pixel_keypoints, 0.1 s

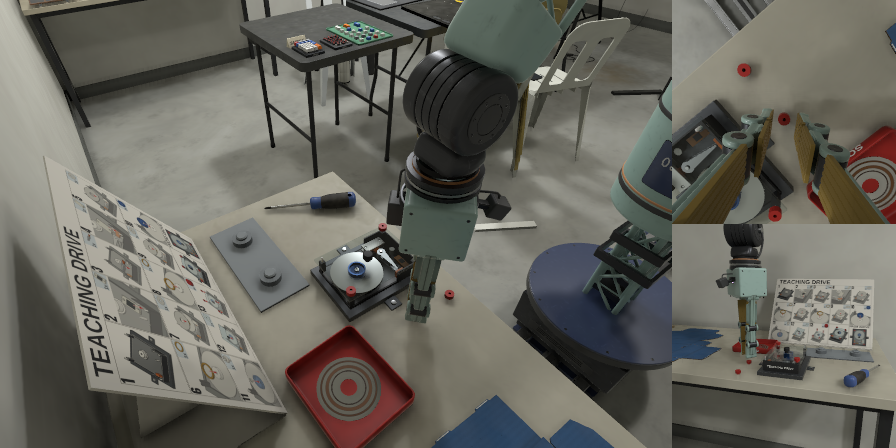R 132 123 639, 2 73 68, -22 67 -71, 28. Base. Camera 1360, -3 -73 -68

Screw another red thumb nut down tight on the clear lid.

R590542511581600509578636510 B500500500
